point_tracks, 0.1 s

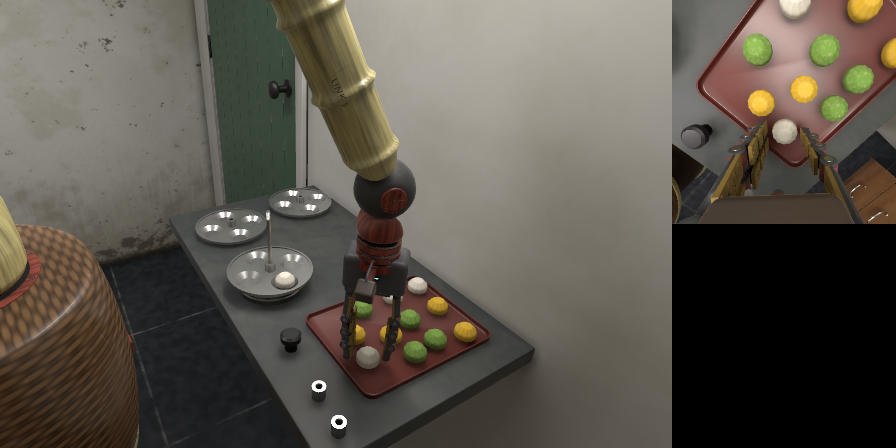R 53 196 719, -4 88 48, 97 15 -18, 48. Base. Camera 1323, 4 -87 -49
0: (373.7, 283.5, 0.662)
1: (347.2, 339.4, 0.726)
2: (388.2, 347.6, 0.713)
base: (0.000, 0.000, 0.000)

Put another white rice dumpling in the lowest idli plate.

0: (374.0, 288.0, 0.666)
1: (353.0, 344.2, 0.728)
2: (383.0, 350.2, 0.719)
